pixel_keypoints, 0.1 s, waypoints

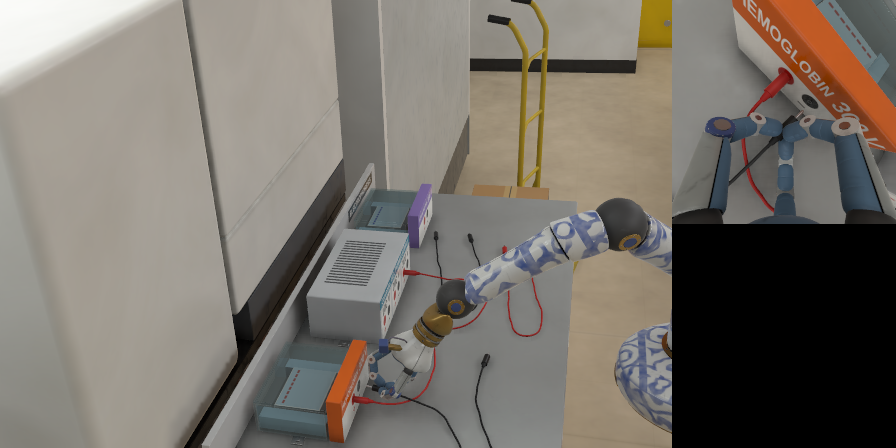R 89 332 1649, -55 76 36, -4 -45 89, 6, tips 0 -11 133, 6 4 127, -12 9 133. Base. Camera 1109, -7 -88 -47

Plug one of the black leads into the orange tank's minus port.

R576683500542751502542741499t500506496i499500500m507493494
